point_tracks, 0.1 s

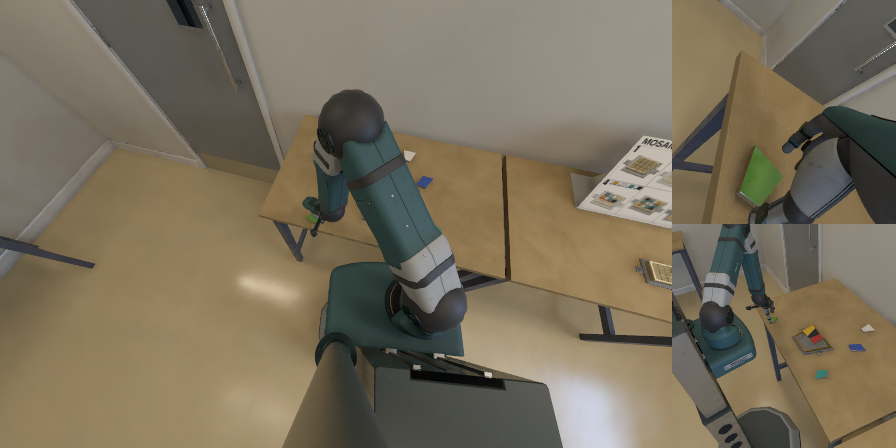R -85 -39 900, 7 33 94, -69 -67 29, 47, tips 15 4 124, 15 89 126, 6 43 74. Base. Head 5 66. Camera 849, 0 -41 -91
0: (308.5, 200.5, 0.787)
1: (319.5, 218.7, 0.891)
2: (308.4, 207.8, 0.910)
3: (0.015, 0.004, 0.124)
4: (0.015, 0.089, 0.126)
5: (0.006, 0.043, 0.074)
base: (0.000, 0.000, 0.000)
head: (0.090, 1.149)

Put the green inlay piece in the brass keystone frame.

0: (307.9, 200.8, 0.787)
1: (318.9, 219.0, 0.891)
2: (307.8, 208.1, 0.910)
